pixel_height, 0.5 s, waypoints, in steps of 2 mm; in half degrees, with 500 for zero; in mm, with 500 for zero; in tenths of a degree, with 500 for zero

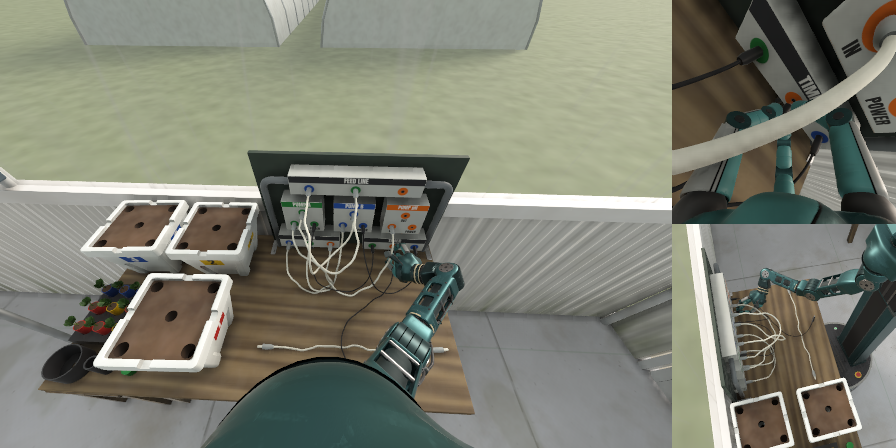R 217 714 497, -12 52 85, 92 -27 30, 13, tips 0 -11 154, 16 9 152, -13 8 153. Base. Camera 1554, 0 74 67, 100 0 0

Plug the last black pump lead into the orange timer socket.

R394252421495498500487t500512494i500500500m513491492 B500500500
